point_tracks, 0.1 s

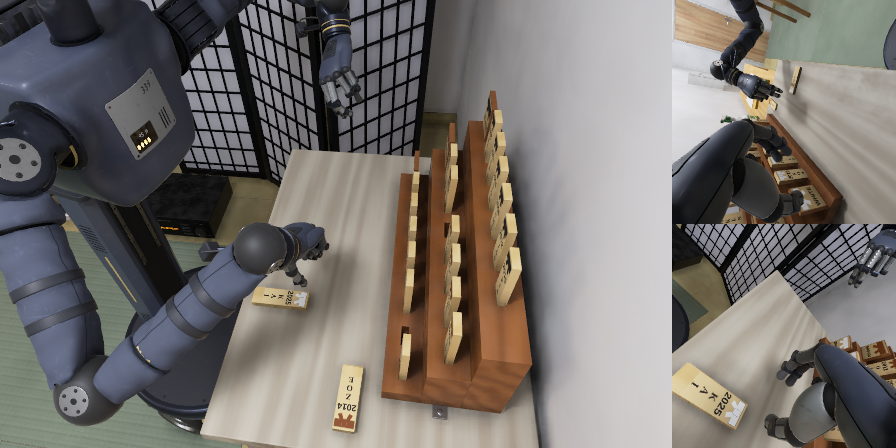R -57 80 854, 25 64 73, 14 -76 63, 44, tips 15 18 124, 24 76 125, 6 76 126, -10 41 66, -21 39 60. L 34 -259 998, 52 72 46, 45 -69 57, 44, tips 15 -17 124, 24 -76 125, 7 -76 125, -9 -40 66, -21 -39 59. Base. Camera 1585, -5 -65 -76
0: (283.0, 224.9, 0.767)
1: (301.2, 280.9, 0.834)
2: (307.5, 252.5, 0.874)
3: (0.015, 0.018, 0.124)
4: (0.024, 0.076, 0.125)
5: (0.006, 0.076, 0.126)
6: (-0.010, 0.041, 0.066)
7: (-0.021, 0.039, 0.060)
10: (320.9, 54.0, 0.943)
11: (356.9, 95.4, 1.016)
12: (344.1, 111.4, 0.980)
13: (0.015, -0.017, 0.124)
14: (0.024, -0.076, 0.125)
15: (0.007, -0.076, 0.125)
16: (-0.009, -0.040, 0.066)
17: (-0.021, -0.039, 0.059)
base: (0.000, 0.000, 0.000)

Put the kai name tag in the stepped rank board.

0: (285.4, 242.4, 0.773)
1: (293.6, 296.0, 0.844)
2: (300.5, 267.2, 0.884)
4: (0.024, 0.075, 0.125)
5: (0.006, 0.075, 0.126)
7: (-0.022, 0.039, 0.060)
16: (-0.009, -0.040, 0.065)
